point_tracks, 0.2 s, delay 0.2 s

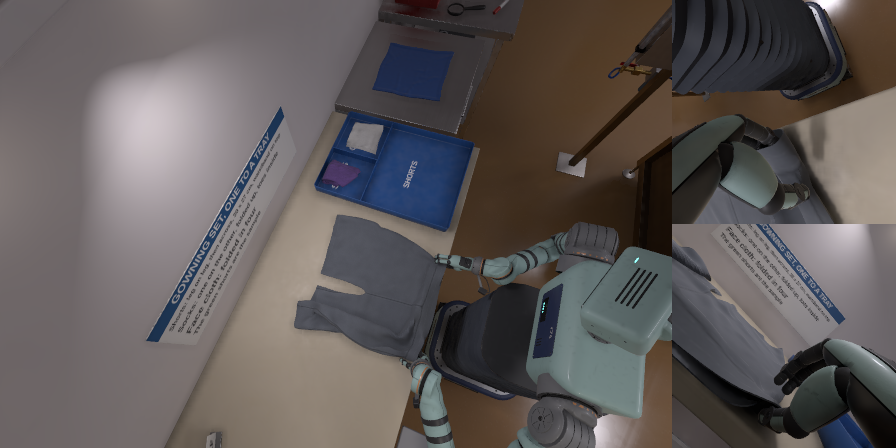R 389 146 1190, -45 13 88, -81 -47 -34, 27, tips 12 20 104, 17 59 105, 3 58 105. L 238 451 1074, -52 10 85, -84 10 -53, 26, tips 12 -20 104, 18 -58 105, 4 -59 105. Base. Camera 1213, -10 -38 -92
0: (466.2, 261.5, 1.084)
1: (444.3, 265.0, 1.198)
2: (435.5, 259.6, 1.182)
3: (0.012, 0.020, 0.104)
4: (0.017, 0.059, 0.105)
5: (0.003, 0.058, 0.105)
10: (434.1, 368.1, 0.973)
11: (401.0, 360.1, 1.062)
12: (411.0, 355.6, 1.087)
13: (0.012, -0.020, 0.104)
14: (0.018, -0.058, 0.105)
15: (0.004, -0.059, 0.105)
base: (0.000, 0.000, 0.000)

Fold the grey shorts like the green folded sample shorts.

0: (465.6, 261.5, 1.084)
1: (443.5, 265.1, 1.197)
2: (435.1, 259.9, 1.182)
3: (0.012, 0.021, 0.104)
4: (0.018, 0.058, 0.105)
5: (0.004, 0.057, 0.105)
10: (434.2, 368.1, 0.973)
11: (401.2, 360.0, 1.063)
12: (410.9, 355.7, 1.086)
13: (0.013, -0.021, 0.104)
14: (0.018, -0.059, 0.105)
15: (0.004, -0.057, 0.105)
